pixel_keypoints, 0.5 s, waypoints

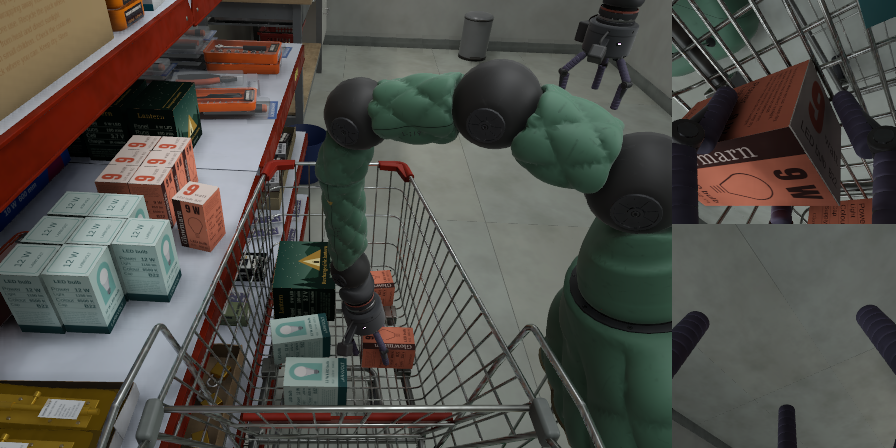R 504 -251 985, -2 80 60, -100 -5 3, 102. L 85 275 1090, 24 78 58, -97 18 15, 73. Camera 1474, 2 -80 -60

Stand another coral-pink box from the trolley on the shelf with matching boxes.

R771219500781313500719309500 L509496421489566424531566434
